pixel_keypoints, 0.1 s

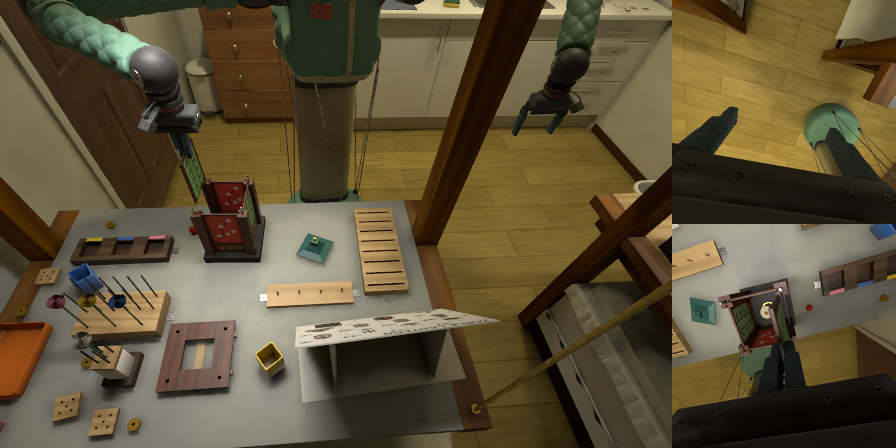R -368 -176 859, -3 63 77, -100 1 -5, 4. L 626 -297 1108, -3 63 78, -99 8 -10, 110. Base. Camera 937, 3 -63 -78

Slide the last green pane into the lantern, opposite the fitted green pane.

R335339520354401518347401519 L714308499676361500714358500 B500500500
